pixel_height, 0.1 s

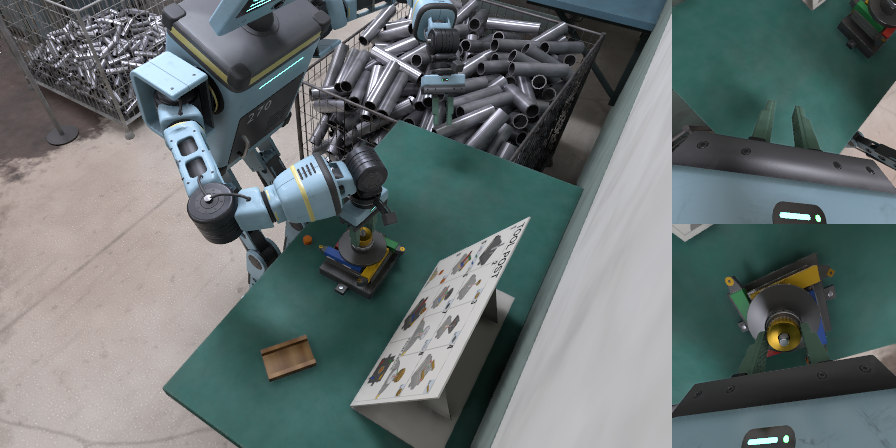R 52 888 717, 0 100 0, -66 0 -75, 45. L 285 855 1091, 2 76 -65, -100 0 -3, 25. Base. Camera 1003, -1 76 64, 100 1 0

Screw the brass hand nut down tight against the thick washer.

R362233116500555500490 L442120148 B500500500
